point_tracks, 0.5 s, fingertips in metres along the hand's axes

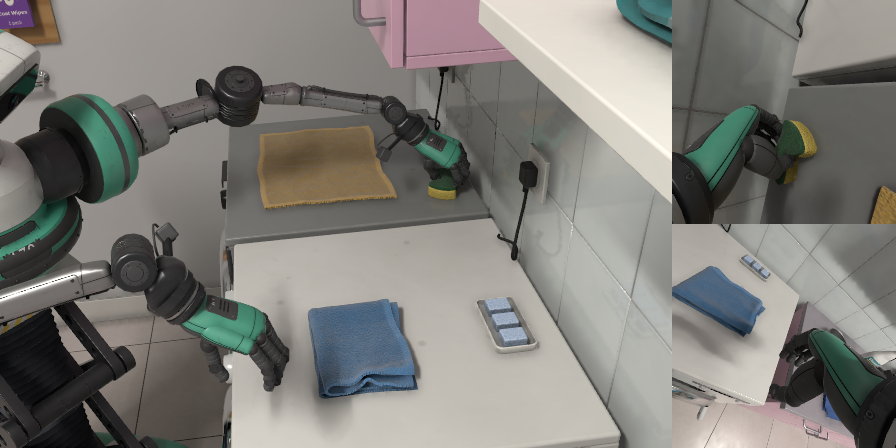R -118 193 917, 6 85 52, 100 -8 3, 44, tips 15 17 124, 21 76 125, 4 76 126, -13 77 122, -28 79 109. L 253 -94 1582, 25 58 77, -86 -22 45, 19, tips 16 -29 123, 20 -65 125, 4 -63 125, -13 -62 122, -28 -61 109. Camera 786, -5 -85 -53
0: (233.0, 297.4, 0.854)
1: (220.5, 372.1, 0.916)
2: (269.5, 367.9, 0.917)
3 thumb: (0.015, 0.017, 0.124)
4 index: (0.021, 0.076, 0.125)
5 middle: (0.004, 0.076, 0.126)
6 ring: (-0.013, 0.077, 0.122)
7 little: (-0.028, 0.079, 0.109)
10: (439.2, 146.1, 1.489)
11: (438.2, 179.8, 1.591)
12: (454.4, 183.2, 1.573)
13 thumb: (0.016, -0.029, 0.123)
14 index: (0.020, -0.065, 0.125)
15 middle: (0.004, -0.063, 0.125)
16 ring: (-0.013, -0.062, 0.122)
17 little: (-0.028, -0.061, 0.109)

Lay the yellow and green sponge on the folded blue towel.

0: (233.6, 297.3, 0.854)
1: (221.0, 372.0, 0.916)
2: (270.0, 367.8, 0.918)
3 thumb: (0.015, 0.016, 0.124)
4 index: (0.021, 0.076, 0.126)
7 little: (-0.027, 0.079, 0.109)
10: (438.8, 143.4, 1.484)
11: (438.8, 177.6, 1.585)
12: (452.7, 180.6, 1.570)
14 index: (0.020, -0.060, 0.124)
15 middle: (0.004, -0.058, 0.124)
16 ring: (-0.013, -0.056, 0.121)
17 little: (-0.028, -0.059, 0.109)
